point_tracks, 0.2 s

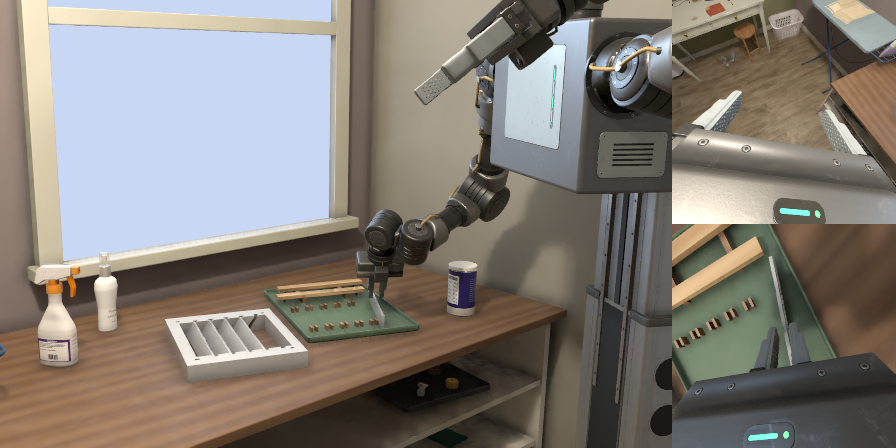R 100 170 1938, -6 75 66, 100 -1 9, 16. L 108 -147 794, -77 63 -10, -11 2 99, 110. Base. Camera 630, 1 -98 -21
0: (379.5, 256.1, 1.859)
1: (367.9, 291.0, 1.936)
2: (382.2, 290.8, 1.940)
10: (527.3, 8.5, 0.806)
11: (425.7, 91.5, 0.859)
12: (457.3, 65.5, 0.729)
base: (0.000, 0.000, 0.000)

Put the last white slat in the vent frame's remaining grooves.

0: (379.6, 256.7, 1.862)
1: (367.9, 291.6, 1.939)
2: (382.3, 291.4, 1.942)
10: (527.1, 8.5, 0.806)
11: (425.6, 91.5, 0.859)
12: (457.1, 65.5, 0.729)
